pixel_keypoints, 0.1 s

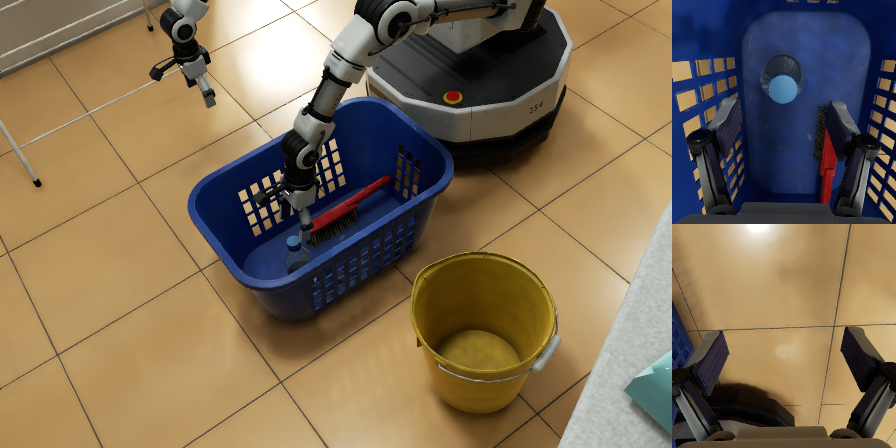R -349 -334 1836, 11 62 77, -56 -60 56, 96. L -94 4 1597, -11 73 68, -55 -61 57, 74. Camera 1467, -11 -63 -77

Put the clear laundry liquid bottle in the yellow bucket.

R354252500 L458459511446498512467536512
